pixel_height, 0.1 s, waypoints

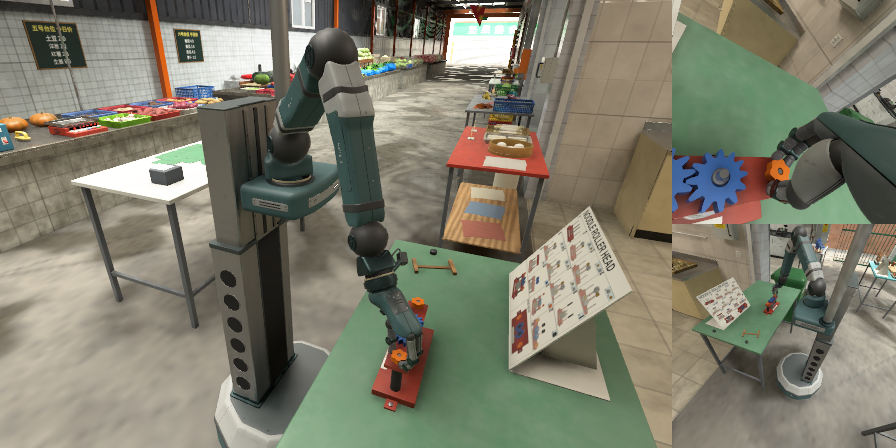R 130 545 538, -1 100 0, 47 0 -88, 22, tips 11 28 124, 24 64 125, 7 66 125. Base. Camera 652, 0 44 90, 100 -1 0

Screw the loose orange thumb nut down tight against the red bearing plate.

R398354107506520488485t508529489i498488496m499484493 B500500500
